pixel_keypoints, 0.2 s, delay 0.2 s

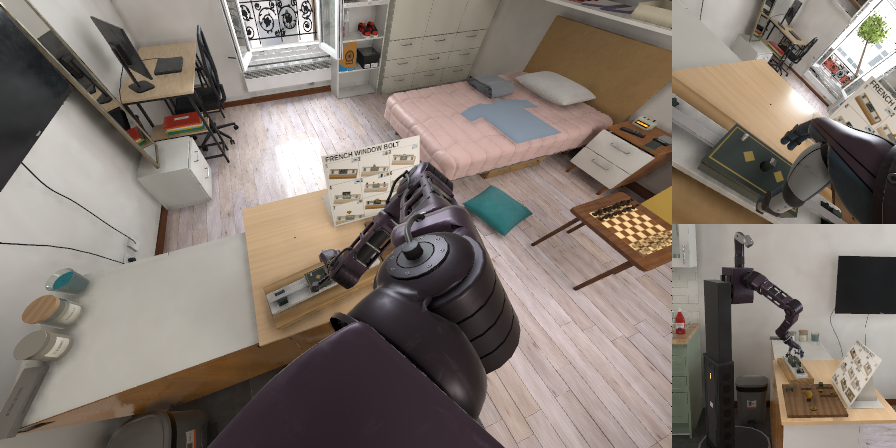R -27 149 742, -1 58 82, -37 -76 53, 68, tips 13 -1 104, 20 79 106, 6 80 105, -8 34 53, -18 33 48. Base. Head -48 55. Camera 810, 0 -57 -82

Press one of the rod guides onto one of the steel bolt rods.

R495531490499579485490540495t500500500i500501500m500500500r500500502l500500501 B500500500
